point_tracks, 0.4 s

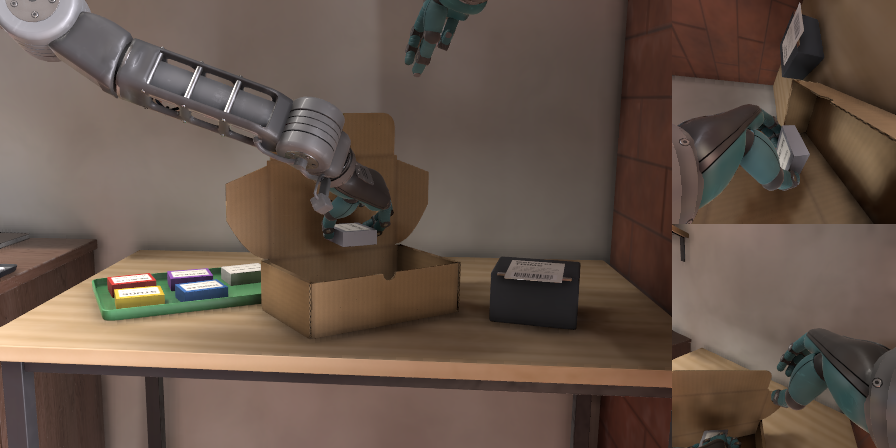R 118 -235 1030, -33 83 45, 2 -47 88, 30, tips 15 24 124, 24 69 125, 6 69 125, -10 40 66. L 21 9 1062, -25 59 77, -93 7 -36, 49, tips 16 -16 124, 23 -79 125, 6 -79 125, -10 -43 56. Base. Camera 1095, 0 -99 -17
0: (450.1, -20.4, 0.976)
1: (418.0, 65.8, 1.008)
2: (415.2, 56.5, 1.052)
3: (0.015, 0.024, 0.124)
4: (0.024, 0.069, 0.125)
5: (0.006, 0.069, 0.125)
6: (-0.010, 0.040, 0.066)
10: (372.3, 177.9, 0.970)
11: (327.3, 230.6, 1.050)
12: (369.7, 227.4, 1.075)
13: (0.016, -0.016, 0.124)
14: (0.023, -0.079, 0.125)
15: (0.006, -0.079, 0.125)
16: (-0.010, -0.043, 0.056)
base: (0.000, 0.000, 0.000)

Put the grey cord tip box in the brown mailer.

0: (450.1, -20.5, 0.976)
1: (417.9, 65.7, 1.009)
2: (415.1, 56.3, 1.053)
5: (0.006, 0.068, 0.125)
10: (410.5, 180.4, 1.007)
11: (361.9, 230.8, 1.082)
12: (391.4, 227.7, 1.108)
13: (0.018, -0.041, 0.118)
14: (0.022, -0.068, 0.124)
15: (0.006, -0.067, 0.122)
